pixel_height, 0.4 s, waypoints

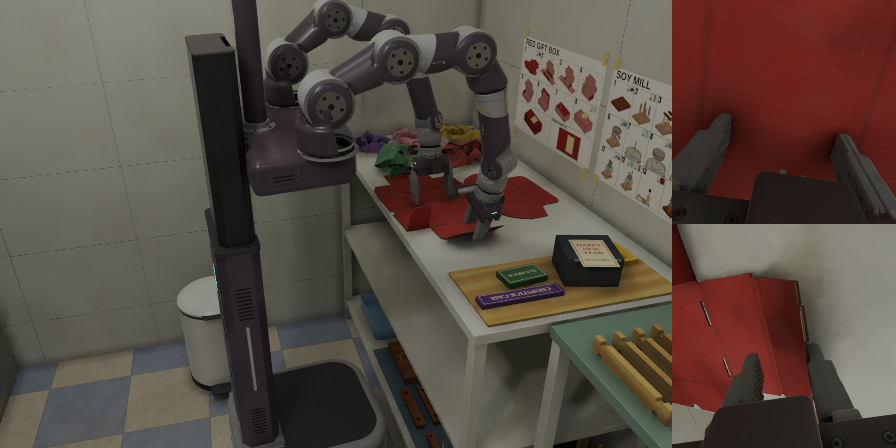R 331 726 1329, -10 93 36, 27 37 -89, 42. L 259 751 1569, 6 98 -19, -96 0 -29, 94. Base. Camera 768, -2 47 88, 100 3 0

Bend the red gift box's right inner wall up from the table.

R470218057490500498458 L431198011499499501501 B500500500
